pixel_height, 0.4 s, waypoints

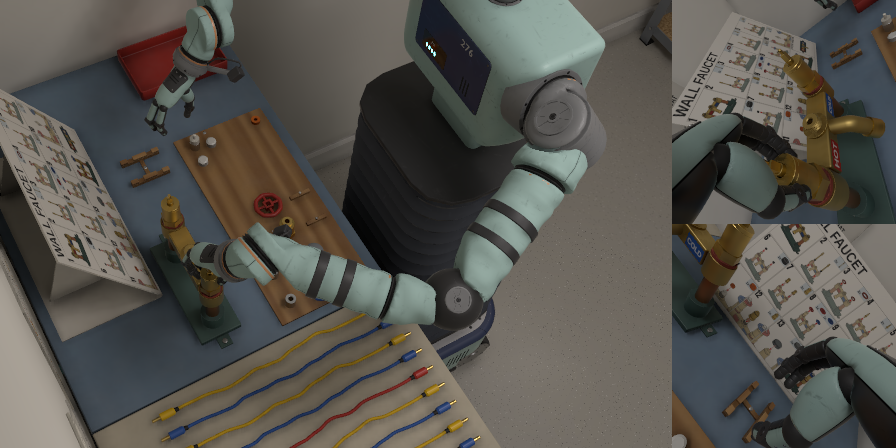R -180 1312 989, 0 100 -1, -76 -1 -65, 45, tips 12 10 104, 21 68 105, 5 68 105. L -88 1284 655, 0 100 -1, 90 -1 -43, 24, tips 14 -21 104, 20 -57 105, 6 -57 105. Base. Camera 1458, 8 86 51, 100 -9 0

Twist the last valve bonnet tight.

R173120145500500500501t500499500m500500500 L209275174500590500501t500501500i499499500m500500500 B500500500
